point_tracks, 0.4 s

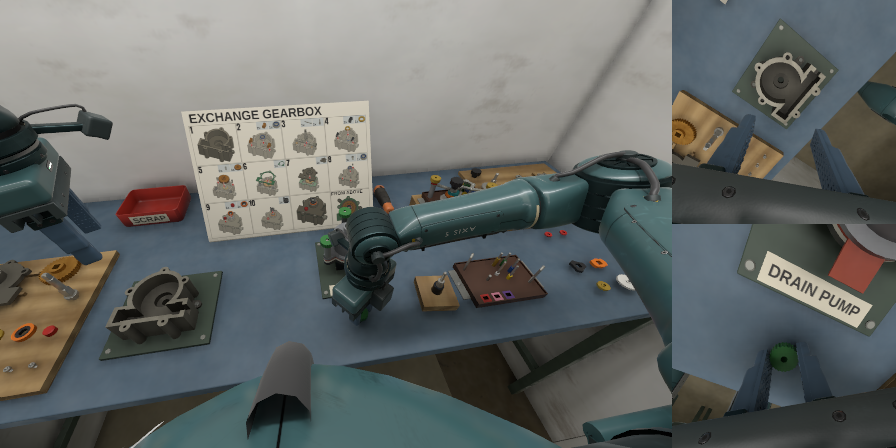R 48 166 497, 0 72 69, 68 -51 53, 27. L -340 20 359, 0 70 71, 55 59 -59, 58. Base. Head -9 45. Camera 1353, 0 -71 -70
0: (365.1, 273.3, 0.414)
1: (352.1, 319.0, 0.485)
2: (367.6, 302.1, 0.510)
10: (9.5, 161.0, 0.274)
11: (86.8, 256.3, 0.336)
12: (87.1, 220.8, 0.382)
base: (0.000, 0.000, 0.000)
head: (-0.149, 0.780)

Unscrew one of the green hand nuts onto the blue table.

0: (364.6, 278.2, 0.422)
1: (356.2, 317.4, 0.500)
2: (363.1, 310.4, 0.510)
10: (9.8, 160.9, 0.274)
11: (87.0, 256.2, 0.336)
12: (87.3, 220.8, 0.382)
